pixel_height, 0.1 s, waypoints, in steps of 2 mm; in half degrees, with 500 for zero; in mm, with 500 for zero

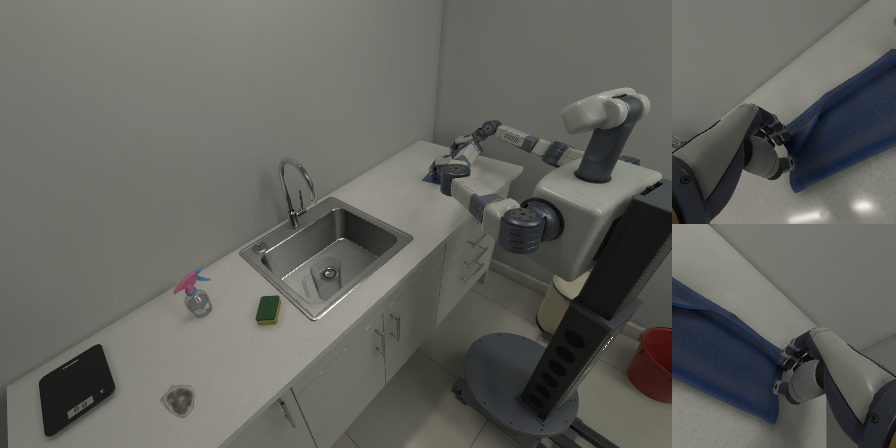R 553 803 1529, -15 98 12, -76 -19 63, 23, tips 15 28 124, 21 66 125, 4 66 125, -12 66 122, -28 68 109. L 416 802 1353, -15 98 12, 75 19 -64, 23, tips 15 -28 125, 21 -66 125, 4 -66 125, -12 -66 122, -28 -68 109. Camera 1755, -7 61 79, 99 12 0

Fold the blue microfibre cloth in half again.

R455154479500500499513t500492500i500508500m500508500r500508500l500508500 L438173479499500500512t500508500i500493500m500493500r500493500l500493500
